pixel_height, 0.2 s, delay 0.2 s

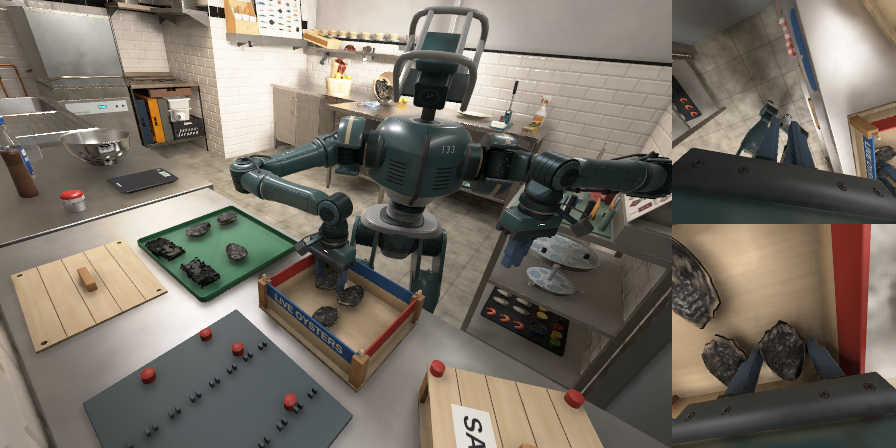R 24 517 587, 1 100 -1, -75 1 67, 62. L 417 377 531, 0 100 -1, -96 -1 -27, 14. Base. Camera 543, 4 51 86, 100 -8 0

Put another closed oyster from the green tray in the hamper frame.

R328261086 B500500500
